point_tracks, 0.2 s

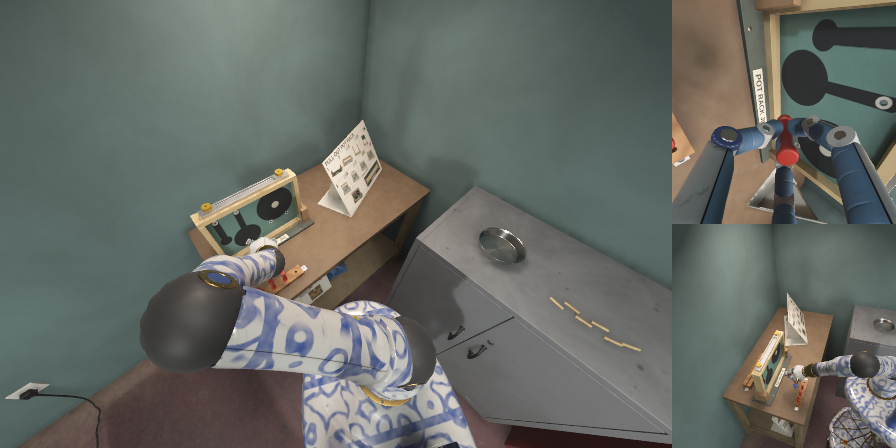R -265 79 789, -40 -7 91, 2 -100 -7, 7, tips 0 -10 145, 11 6 145, -11 6 145. Base. Camera 834, 0 -63 -78
0: (263.5, 251.9, 0.680)
1: (259.8, 249.2, 0.790)
2: (259.8, 241.6, 0.788)
3: (0.000, -0.010, 0.145)
4: (0.011, 0.006, 0.145)
5: (-0.011, 0.006, 0.145)
base: (0.000, 0.000, 0.000)

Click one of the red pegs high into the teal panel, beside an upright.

0: (255.2, 255.9, 0.679)
1: (248.0, 246.4, 0.782)
2: (247.4, 236.1, 0.770)
3: (0.000, 0.013, 0.130)
4: (-0.018, -0.009, 0.123)
5: (0.018, -0.009, 0.123)
